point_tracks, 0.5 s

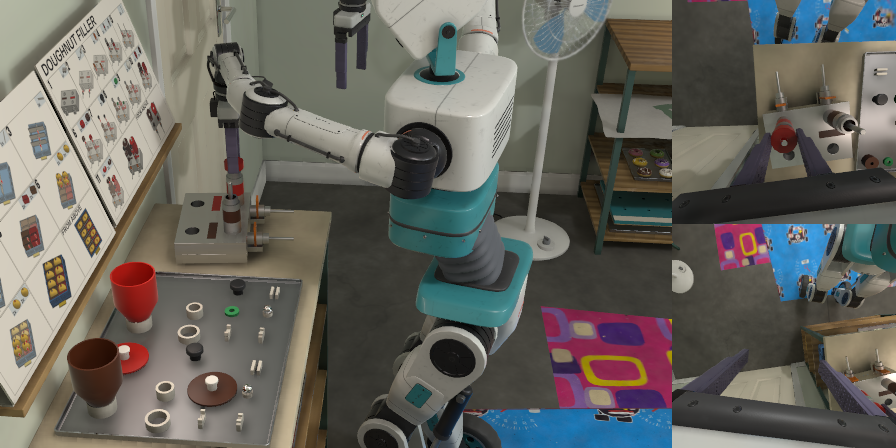R 39 -374 2214, -1 85 52, -37 48 -79, 128. L -238 -143 2079, 0 86 51, 3 51 -86, 45. Base. Camera 1128, 1 -85 -52
0: (351.4, 26.0, 2.152)
1: (361.0, 62.8, 2.273)
2: (339.8, 83.3, 2.155)
10: (230.0, 114.4, 2.017)
11: (232.1, 168.1, 2.051)
12: (233.9, 155.4, 2.107)
base: (0.000, 0.000, 0.000)

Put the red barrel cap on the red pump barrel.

0: (351.4, 26.0, 2.152)
1: (361.0, 62.7, 2.273)
2: (339.8, 83.3, 2.155)
10: (230.3, 119.5, 2.024)
11: (232.5, 171.9, 2.062)
12: (234.0, 161.1, 2.109)
